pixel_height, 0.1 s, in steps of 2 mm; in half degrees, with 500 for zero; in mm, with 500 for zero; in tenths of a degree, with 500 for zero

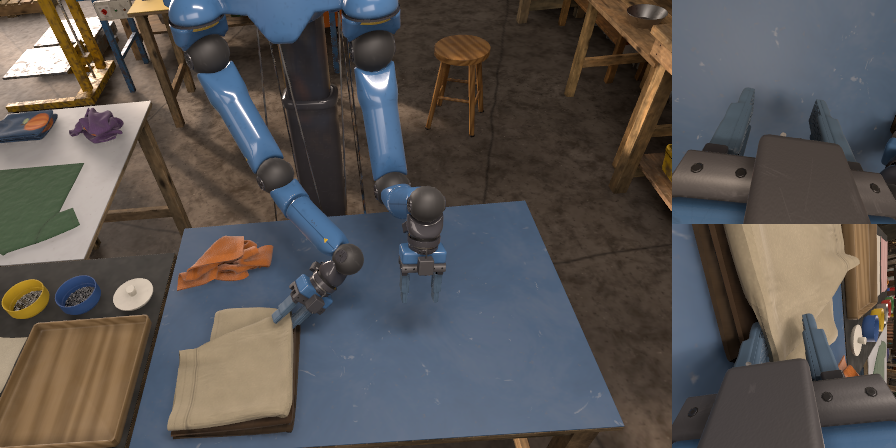R -214 1026 688, -75 55 -36, -58 -81 -3, 38. L 111 925 670, -7 93 -35, -99 -9 -4, 59. Base. Camera 1911, -6 71 70, 100 8 0

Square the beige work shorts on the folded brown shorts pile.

R283319444500500499500 L418294493 B500500500
